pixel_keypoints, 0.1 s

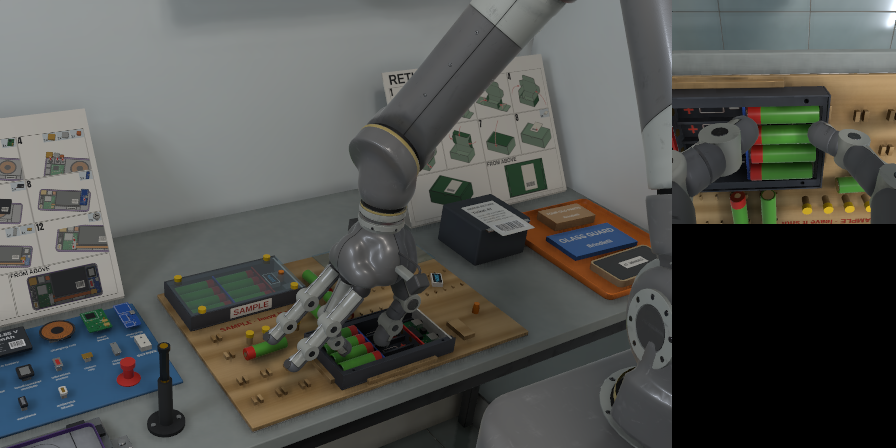R 38 155 1096, -11 89 45, -87 13 -47, 38, tips 0 -32 176, 30 122 160, 0 29 178, -30 123 158. Camera 720, 7 -88 -47

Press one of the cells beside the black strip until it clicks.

R535557499537664496513674504t500511500i500502498m500489500r500501499
